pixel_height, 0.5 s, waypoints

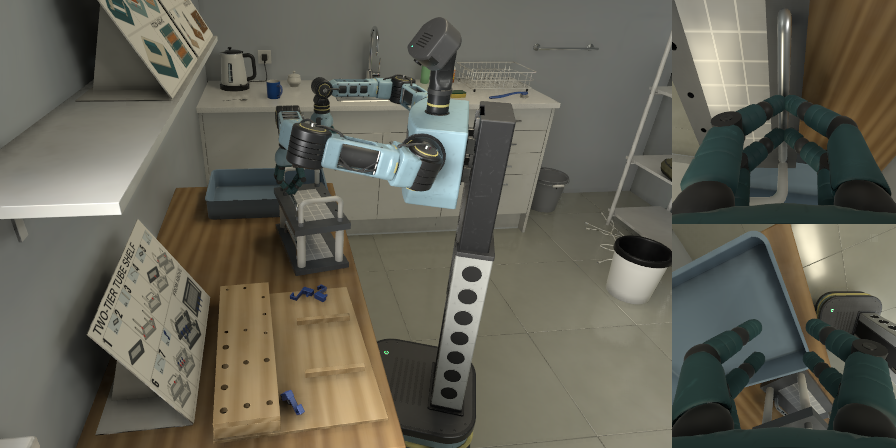R -41 646 1743, 0 100 -1, 97 0 -24, 39, tips 18 -28 131, 19 28 131, -19 27 131, -19 -28 131. L -126 632 1340, 1 100 0, -95 0 -31, 0, tips 19 7 130, 19 -5 131, -19 -6 130, -19 6 130. Base. Camera 859, 1 49 87, 100 -2 0

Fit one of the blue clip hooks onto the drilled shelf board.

R321145213500500500501i500500500m500500500r500500500 L290183239500500500500t500490495i500516492m500514493r500485492
